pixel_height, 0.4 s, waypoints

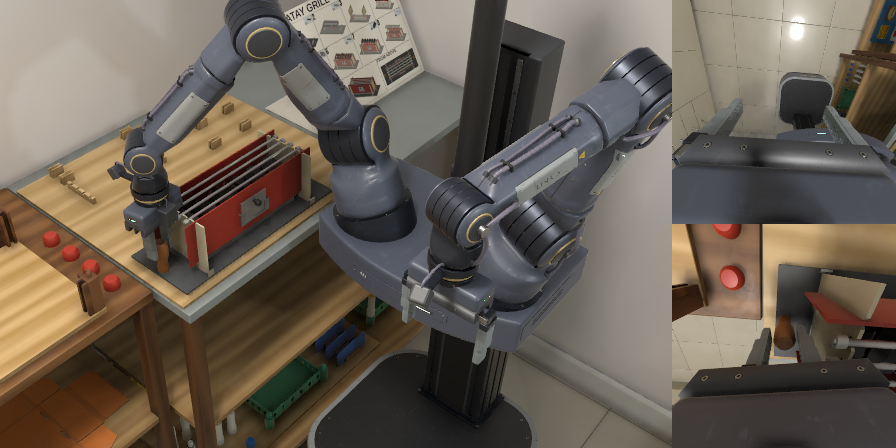R -319 1099 1228, 0 100 0, 50 0 86, 33. L 168 903 832, 0 100 0, -77 0 64, 110. Base. Camera 1178, 1 64 76, 100 -2 0

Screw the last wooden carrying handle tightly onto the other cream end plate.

R159246079500398500500 L442332276500500500500
